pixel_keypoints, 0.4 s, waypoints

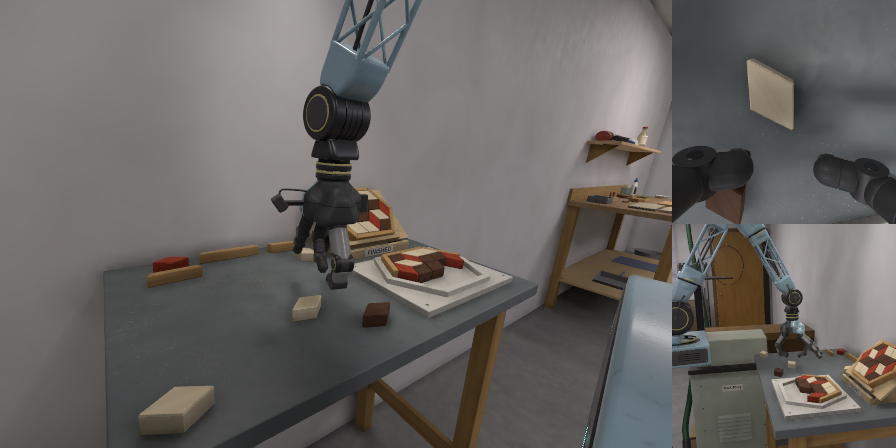R -16 95 561, -6 97 25, -31 -26 91, 41, tips 0 -33 158, 30 124 157, 0 31 160, -30 124 157. Base. Camera 295, 7 -97 -24

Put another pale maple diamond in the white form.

R475491459476600465467579457t500500500i500500501m500499500r500500500
